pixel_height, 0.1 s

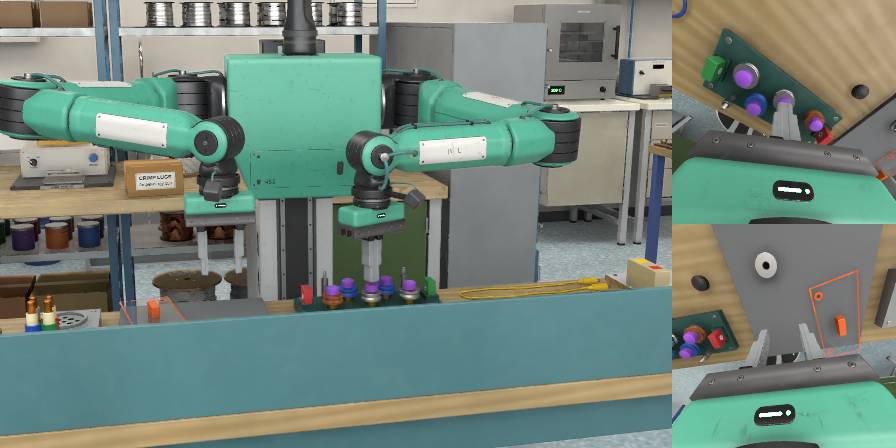R -189 395 1390, 0 100 0, -98 0 -21, 44. L 60 427 1448, 0 100 0, -79 0 -62, 0. Base. Camera 500, 0 23 97, 100 0 0

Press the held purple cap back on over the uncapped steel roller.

R220265105500500500501 L370277067500500500500 B500500500
